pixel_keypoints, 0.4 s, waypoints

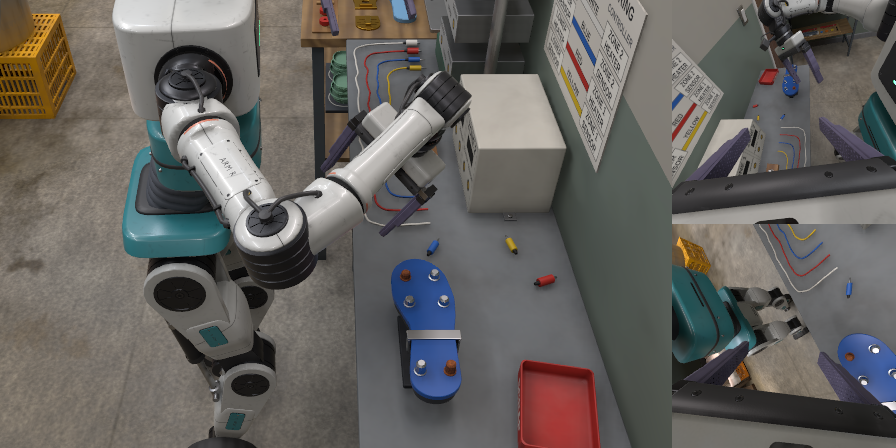R 36 -45 1162, -40 45 80, 67 74 -8, 128. L 65 -360 1278, 24 97 -7, -97 23 -8, 128. Base. Camera 956, 0 -73 -69

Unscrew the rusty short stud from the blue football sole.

R573411474532452498589543440 L519118500
